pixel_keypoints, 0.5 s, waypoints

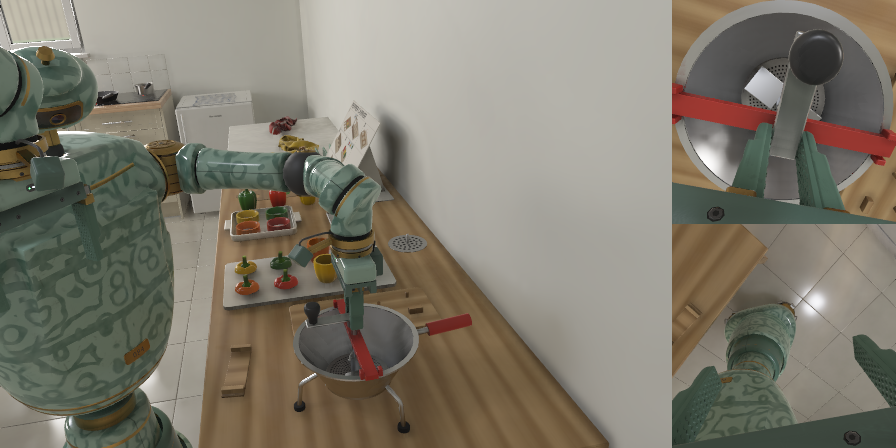R -325 55 586, 6 91 40, -45 39 -81, 110. L 29 149 837, 4 91 41, -20 -39 90, 21. Base. Camera 1521, -6 -91 -40

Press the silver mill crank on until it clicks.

R182421500 L515535499512620507521649491 B500500500
